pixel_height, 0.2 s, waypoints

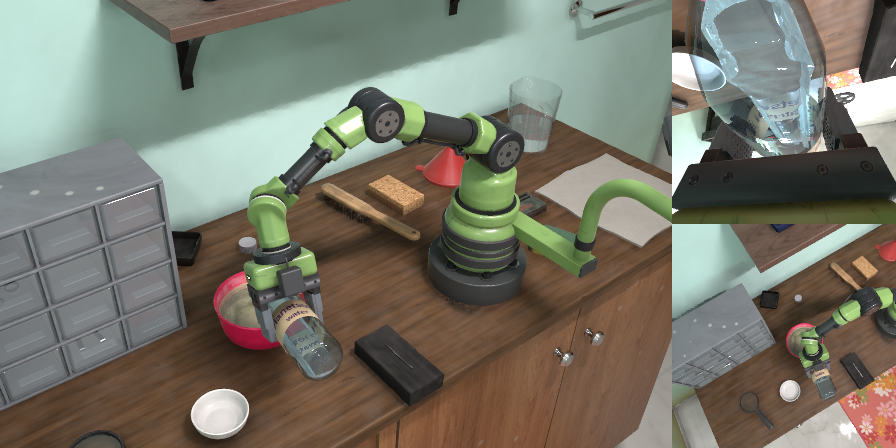R -66 740 787, 18 92 -36, 90 0 44, 63. Camera 865, 0 58 81, 100 0 0

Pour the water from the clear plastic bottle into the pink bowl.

R290316135486500493490
